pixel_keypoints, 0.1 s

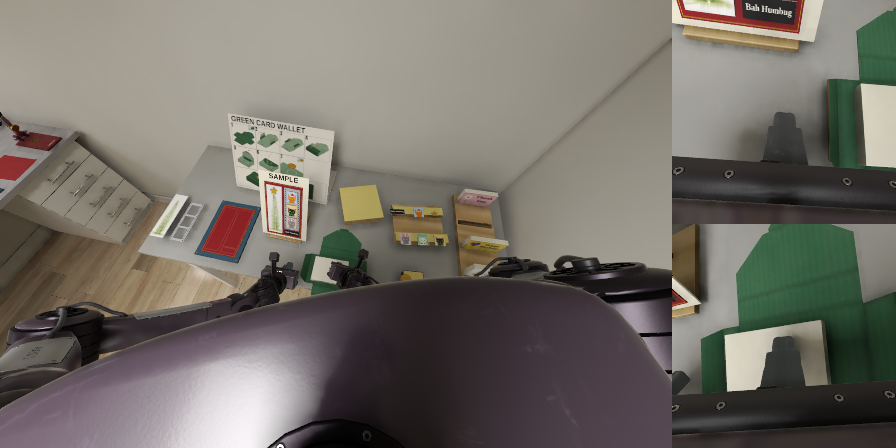R 10 150 810, -24 -12 96, 90 33 27, 0. L -169 153 816, 12 -20 97, 98 16 -9, 0. Base. Camera 822, 0 -47 -88

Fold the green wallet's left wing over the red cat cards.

R514579505501560505506563505 L441583500457562499449560501 B500500500
